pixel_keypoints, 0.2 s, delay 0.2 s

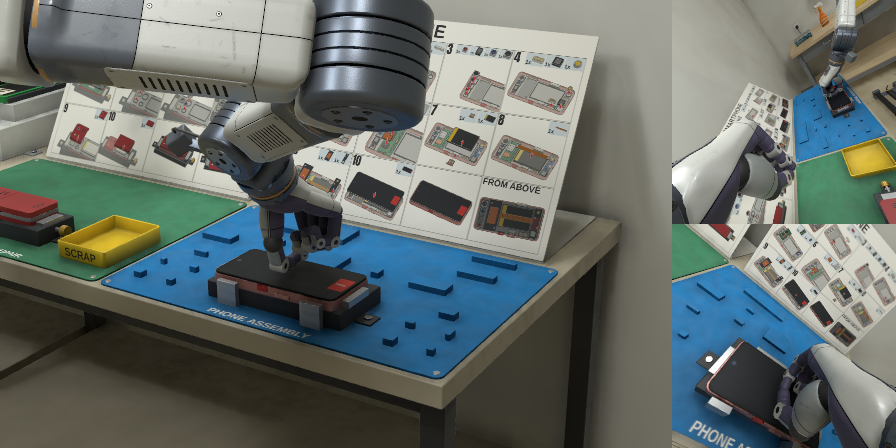R -50 55 1311, 1 93 36, 54 -31 78, 0, tips 17 40 106, 20 51 108, 6 44 72, -10 41 64, -21 39 58. L -339 -266 1526, 19 95 25, -93 9 35, 0, tips 14 -39 123, 21 -48 125, 4 -49 124, -12 -51 122, -28 -53 110. Base. Camera 561, -1 -93 -36

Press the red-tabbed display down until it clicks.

R454446505452594505462586505t500502499i500496498m500500497r500501497l500501497 L231108500t500497499i500497500m500500500r500500500l500500500 B500500500
